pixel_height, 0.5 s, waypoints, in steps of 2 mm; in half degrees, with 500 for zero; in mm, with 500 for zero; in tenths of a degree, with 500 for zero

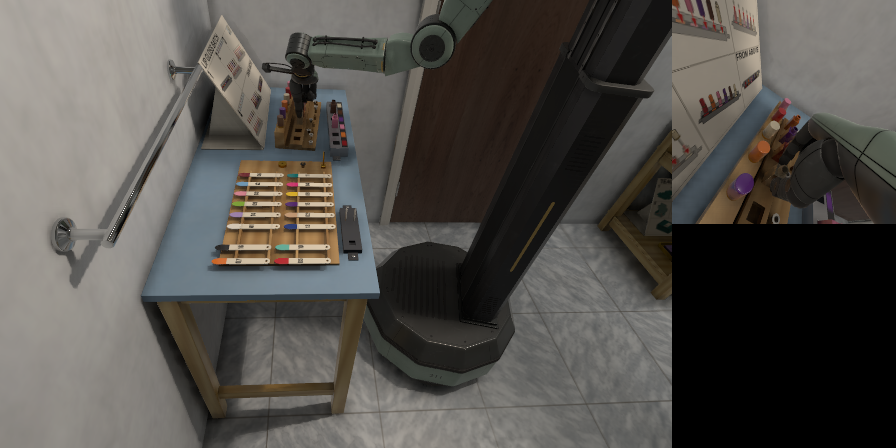R -82 586 1143, 0 100 0, 7 0 100, 10, tips 20 36 149, 21 77 150, 8 53 90, -13 48 80. Base. Camera 1415, 4 69 72, 100 -6 0

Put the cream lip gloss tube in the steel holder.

R299109413500499500490t500503500i500494500m500500500r500500500 B500500500
